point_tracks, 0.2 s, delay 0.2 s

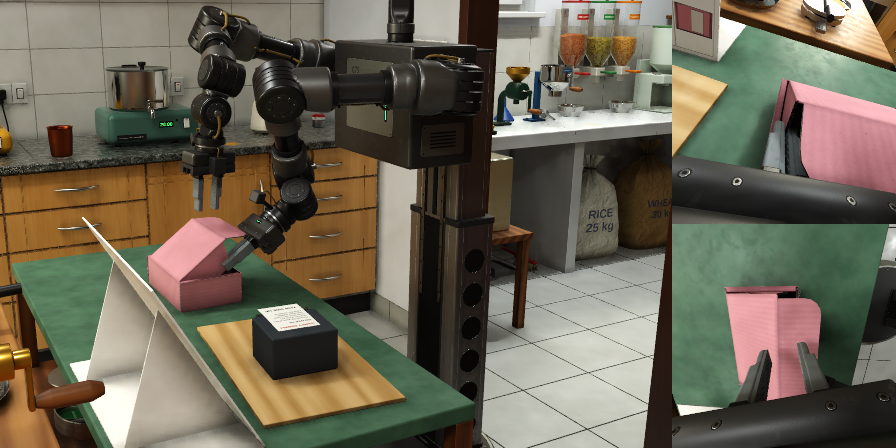R -286 -43 1824, -8 96 26, 74 -11 67, 32. L -228 83 1740, -71 66 -25, -51 -25 82, 2. Base. Camera 618, 0 -97 -26
0: (208.2, 150.1, 1.793)
1: (195.8, 204.6, 1.807)
2: (215.6, 202.3, 1.842)
10: (268.5, 224.8, 1.770)
11: (224.9, 260.6, 1.749)
12: (229.0, 263.6, 1.731)
base: (0.000, 0.000, 0.000)

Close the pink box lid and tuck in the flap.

0: (200.5, 161.7, 1.778)
1: (195.8, 217.1, 1.802)
2: (217.9, 212.3, 1.827)
10: (268.6, 224.9, 1.770)
11: (225.1, 260.8, 1.748)
12: (228.9, 263.6, 1.732)
